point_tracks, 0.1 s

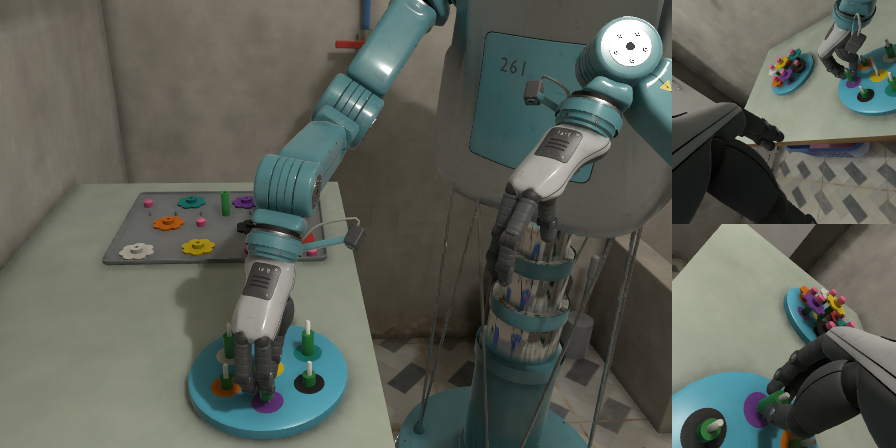R -80 176 658, -3 89 45, -32 41 -85, 6, tips 14 36 124, 23 58 125, 6 57 125. L 207 28 626, -2 90 45, 69 -31 65, 96, tips 15 12 123, 21 -106 124, 4 -106 125. Base. Camera 1290, 2 -90 -44
0: (262.8, 287.8, 0.605)
1: (270.4, 368.3, 0.670)
2: (260.7, 383.1, 0.647)
3: (0.014, 0.036, 0.124)
4: (0.023, 0.058, 0.125)
5: (0.006, 0.057, 0.125)
10: (543.4, 144.4, 0.573)
11: (546.9, 232.1, 0.664)
12: (496.4, 267.9, 0.588)
13: (0.015, 0.012, 0.123)
14: (0.021, -0.106, 0.124)
15: (0.004, -0.106, 0.125)
base: (0.000, 0.000, 0.000)

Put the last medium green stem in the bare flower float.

0: (263.0, 293.3, 0.608)
1: (269.5, 374.7, 0.670)
2: (262.1, 385.9, 0.653)
3: (0.015, 0.047, 0.120)
4: (0.022, 0.052, 0.123)
5: (0.006, 0.052, 0.123)
10: (543.3, 144.4, 0.573)
11: (546.8, 232.1, 0.664)
12: (496.3, 267.9, 0.588)
